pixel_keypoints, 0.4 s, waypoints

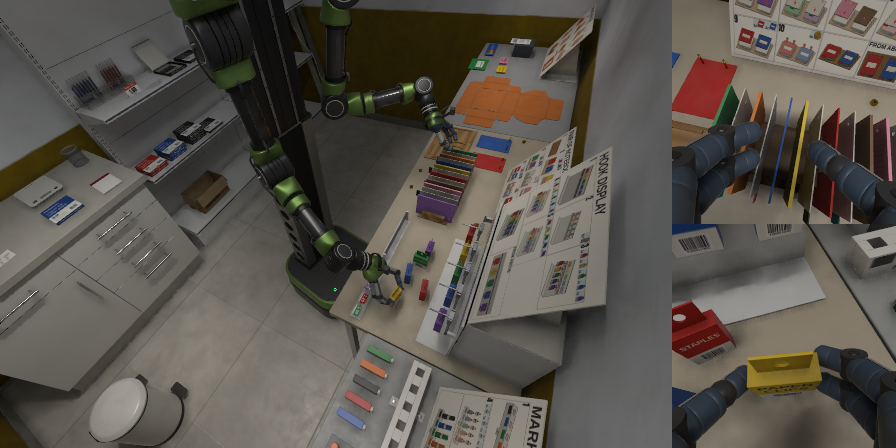R 191 229 990, 61 77 20, -66 63 -42, 44, tips 0 -31 145, 12 31 146, -12 31 146. L 460 -324 1210, 68 62 38, -37 75 -55, 36, tips 0 27 145, 12 -26 147, -12 -26 147. Base. Camera 996, -12 -63 -77

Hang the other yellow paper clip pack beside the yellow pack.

R554522444581555447572572450t500516497i500488497m500488497 L597344500612385497614371503t500500500i500500500m500500500 B500500500
